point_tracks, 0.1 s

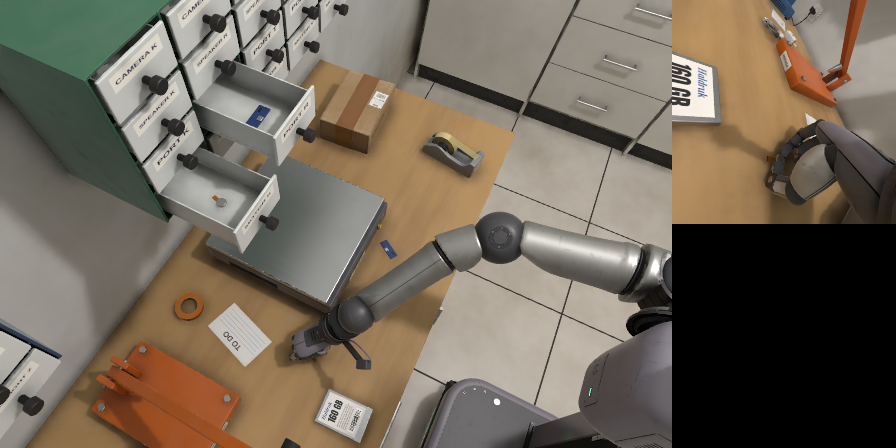R -57 284 1046, -2 49 87, -98 18 -13, 4, tips 15 26 91, 15 50 92, 5 37 56, -8 35 51. Camera 1052, 1 -49 -87
0: (306.9, 339.2, 0.942)
1: (314.1, 353.8, 1.048)
2: (303.0, 356.2, 1.045)
3: (0.015, 0.026, 0.091)
4: (0.015, 0.050, 0.092)
5: (0.005, 0.037, 0.056)
6: (-0.008, 0.035, 0.051)

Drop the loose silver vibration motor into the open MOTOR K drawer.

0: (306.7, 337.9, 0.932)
1: (313.2, 352.9, 1.037)
2: (303.5, 355.1, 1.035)
3: (0.015, 0.029, 0.090)
4: (0.015, 0.048, 0.091)
5: (0.005, 0.037, 0.057)
6: (-0.008, 0.034, 0.050)
